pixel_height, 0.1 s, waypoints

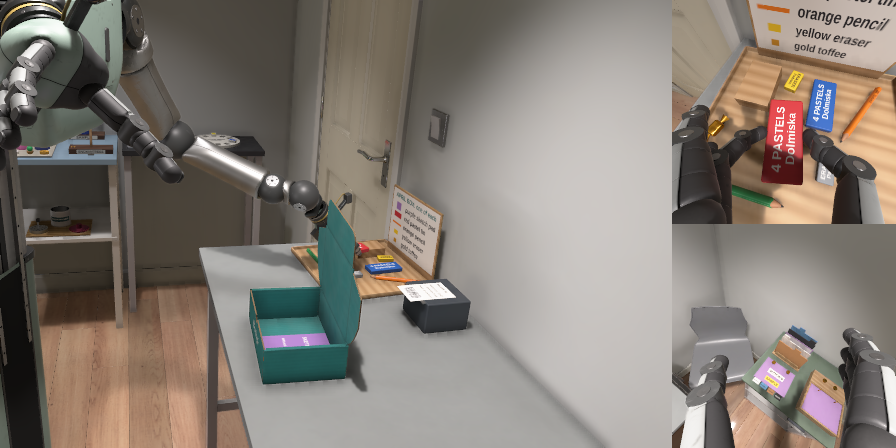R -185 135 485, 56 50 -66, -58 -34 -74, 126, tips 0 -75 145, 23 74 147, 0 74 147, -23 74 147. L 91 632 1525, 56 71 43, 57 4 -82, 39, tips 0 30 145, 23 -87 141, 0 -27 146, -23 -85 141. Base. Camera 695, 3 35 94, 100 -8 0

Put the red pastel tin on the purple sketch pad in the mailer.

R095150560i500500500m500500500r500500500 L349245065500500500484t500494499i500503501m500510498r500505502 B500500500
